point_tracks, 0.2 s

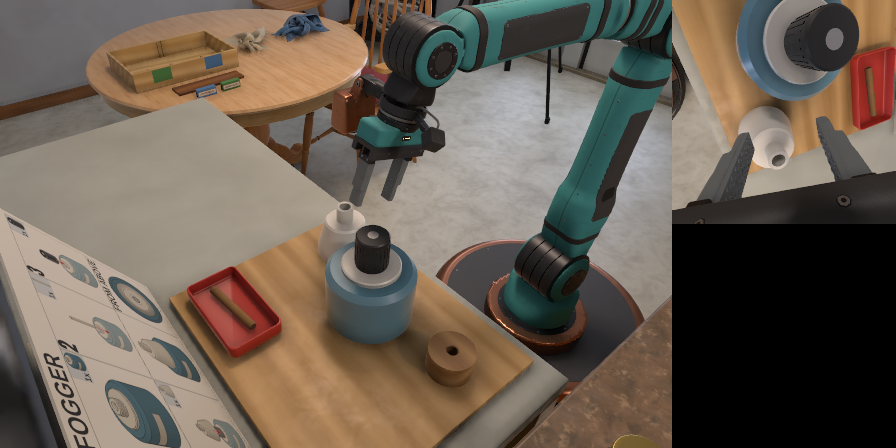R 58 -46 774, -26 83 49, -75 15 -65, 60. Camera 635, -1 -77 -63
0: (396.7, 121.5, 0.715)
1: (389.7, 190.5, 0.800)
2: (353.8, 196.3, 0.748)

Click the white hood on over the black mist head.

0: (403.3, 120.9, 0.749)
1: (379.7, 183.1, 0.836)
2: (363.4, 194.8, 0.767)
